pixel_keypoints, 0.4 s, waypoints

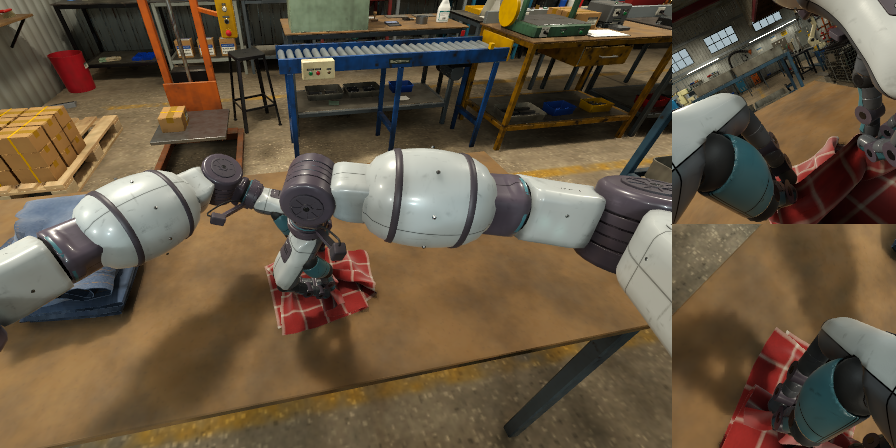R -25 129 654, 48 49 73, -85 48 23, 0, tips 20 48 153, 31 61 154, 6 59 154. L -46 47 744, 40 76 52, -91 35 20, 0, tips 22 -50 153, 29 -67 155, 6 -63 152. Base. Head -12 41. Camera 599, 0 -75 -66

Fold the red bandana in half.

R437582525478606520471614521t507539481i497475488m502489494 L441488524464547520472543519t505464482i500526487m500507496 B500500500 E502500
